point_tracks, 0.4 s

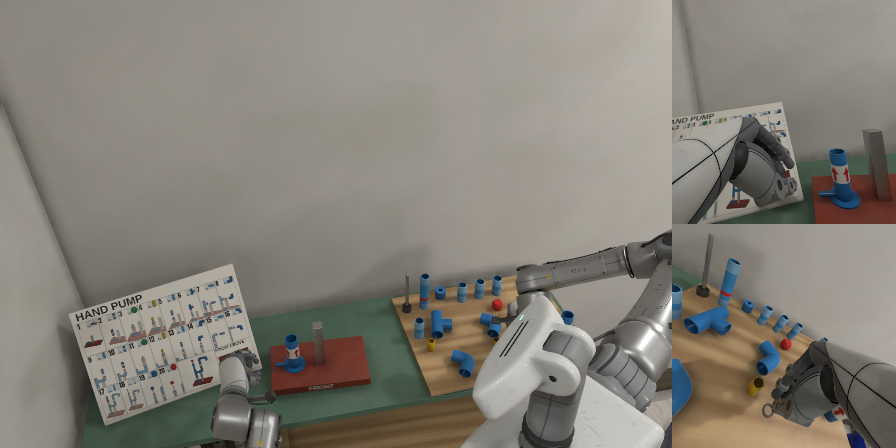R 470 301 1638, 5 81 59, 12 -59 80, 3, tips 17 40 134, 25 54 135, 6 66 136, -11 44 64. L -200 353 1514, 28 20 94, 48 82 -32, 12, tips 16 -37 134, 26 -64 135, 6 -65 135, -11 -44 71. Base. Camera 1300, -6 -81 -58
0: (517.5, 303.3, 1.568)
1: (512.6, 339.7, 1.629)
2: (511.6, 333.3, 1.648)
3: (0.017, 0.040, 0.134)
4: (0.025, 0.054, 0.135)
5: (0.006, 0.066, 0.136)
6: (-0.011, 0.044, 0.064)
10: (231.9, 368.1, 1.402)
11: (256.2, 372.8, 1.509)
12: (250.6, 361.2, 1.519)
13: (0.016, -0.037, 0.134)
14: (0.026, -0.064, 0.135)
15: (0.006, -0.065, 0.135)
16: (-0.011, -0.044, 0.071)
base: (0.000, 0.000, 0.000)

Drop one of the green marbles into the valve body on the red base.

0: (502.6, 279.7, 1.521)
1: (498.2, 317.9, 1.582)
2: (497.2, 312.3, 1.599)
3: (0.017, 0.051, 0.131)
4: (0.025, 0.052, 0.134)
5: (0.006, 0.058, 0.132)
6: (-0.011, 0.046, 0.060)
10: (231.9, 368.1, 1.402)
11: (256.2, 372.9, 1.510)
12: (250.6, 361.2, 1.520)
13: (0.016, -0.036, 0.134)
14: (0.026, -0.065, 0.136)
16: (-0.011, -0.044, 0.070)
